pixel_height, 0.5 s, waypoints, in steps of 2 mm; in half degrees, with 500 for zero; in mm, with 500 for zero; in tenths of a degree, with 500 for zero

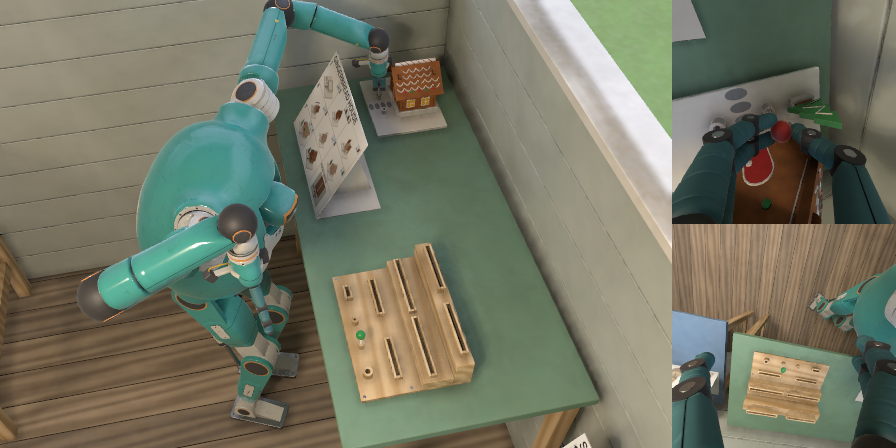R -203 1204 823, -1 100 0, -44 0 90, 126, tips 0 -84 140, 12 83 141, -12 83 141. L 102 1483 1860, 5 93 37, 3 -37 93, 14, tips 0 15 145, 12 -15 146, -12 -16 146. Base. Camera 2422, -2 76 64, 100 3 0

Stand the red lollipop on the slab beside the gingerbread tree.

R251297609t500500500i500500500m500500500 L378083463500500500486t500493497i500506498m500506497 B500500500
